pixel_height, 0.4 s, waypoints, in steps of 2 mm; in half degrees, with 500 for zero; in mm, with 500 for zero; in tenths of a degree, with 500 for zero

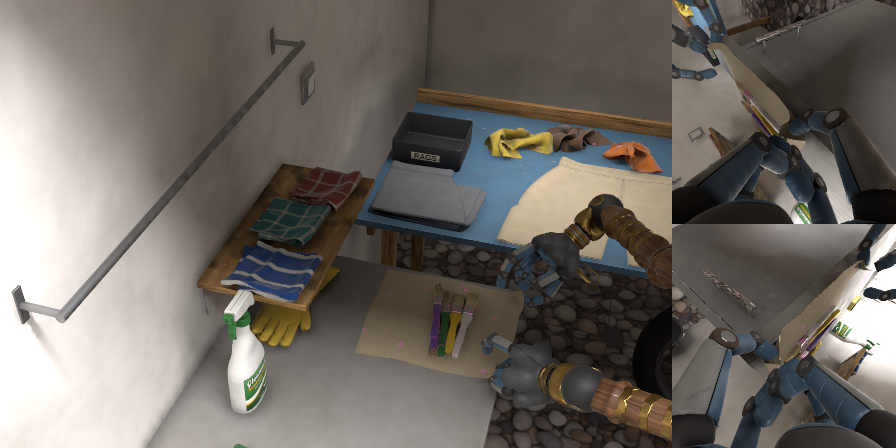R 393 1272 1464, -75 56 -34, -61 -79 6, 43, tips 0 -26 163, -26 0 109, 0 37 179, 16 0 140. L 322 1265 1230, -37 55 75, 52 79 -33, 40, tips 0 23 169, -27 0 110, 0 -37 179, 15 0 140. Base. Camera 2206, -1 59 81, 100 1 0

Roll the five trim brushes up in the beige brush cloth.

R509292465493512489492t500507498i500500504m500500500r507500489 L495364469499489486501t500500498i500500504r506500490 B500500500
